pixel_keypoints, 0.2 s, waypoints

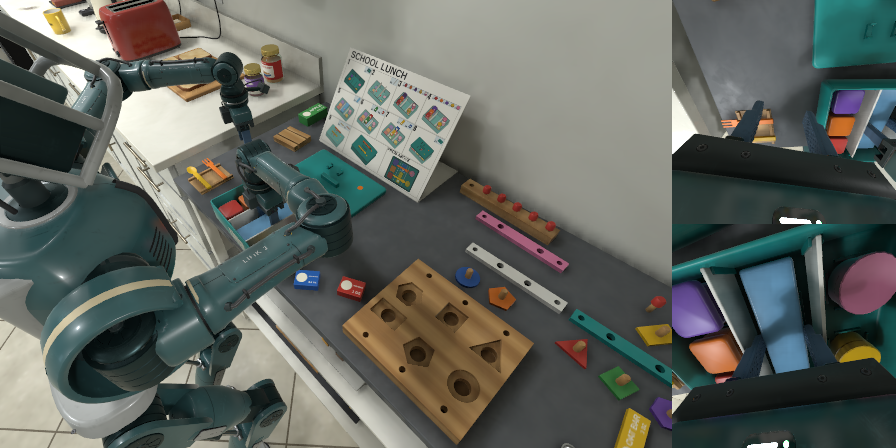R -176 -12 959, 1 66 76, 63 58 -51, 54. L -254 -233 1037, 3 67 74, 43 66 -62, 56. Base. Camera 730, -3 -67 -74

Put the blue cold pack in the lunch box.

R425443506426484503439505506 L400318500 B500500500
